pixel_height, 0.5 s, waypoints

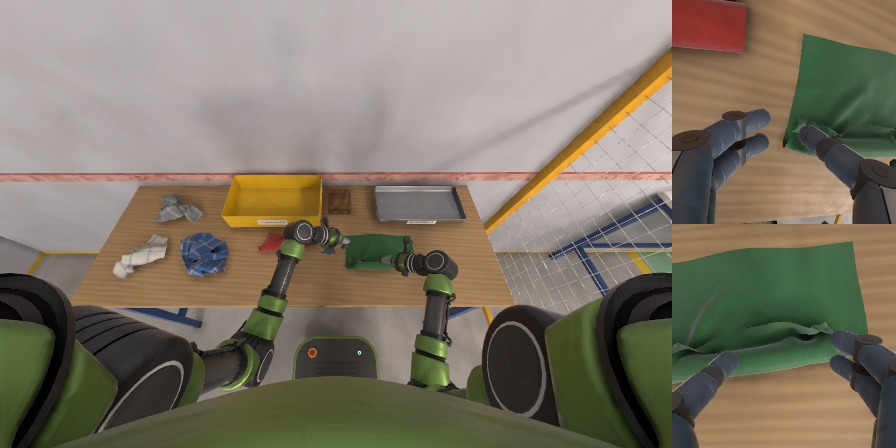R 229 806 341, 0 89 46, 100 1 -2, 77, tips 0 -48 146, 12 46 147, -12 46 147. L 6 790 382, 23 96 16, 96 -25 11, 24, tips 0 21 145, 12 -20 147, -12 -20 146. Base. Head 0 58. Camera 881, 0 85 53, 100 0 0

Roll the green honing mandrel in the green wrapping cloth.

R389260073512498499518t500492500i500509500m500509500 L331243095506499490501t500500500i500500500m500500500 B500500500
